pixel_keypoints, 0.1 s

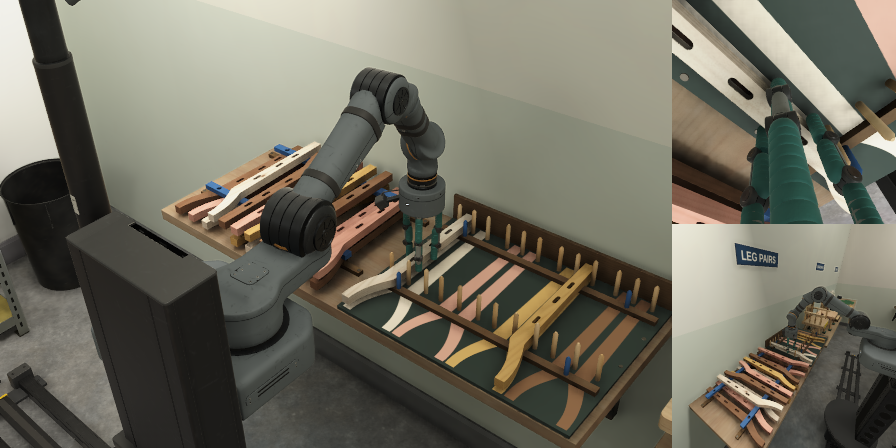R 192 75 1832, 4 82 57, 73 36 -58, 49. Base. Camera 1159, -5 -82 -57

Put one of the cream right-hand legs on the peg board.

R584482500569538502597557498
